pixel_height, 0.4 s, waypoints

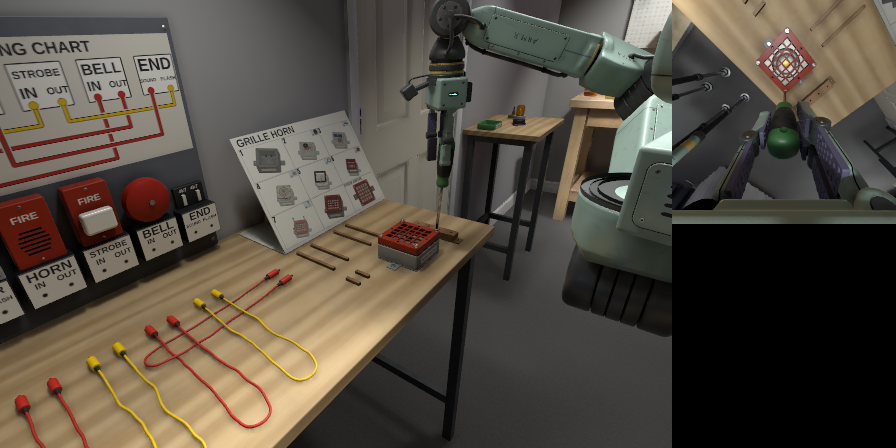R 203 213 743, 1 100 0, -10 0 100, 31. Base. Camera 449, -3 44 90, 100 6 0

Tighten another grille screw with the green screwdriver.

R439154233500613501491
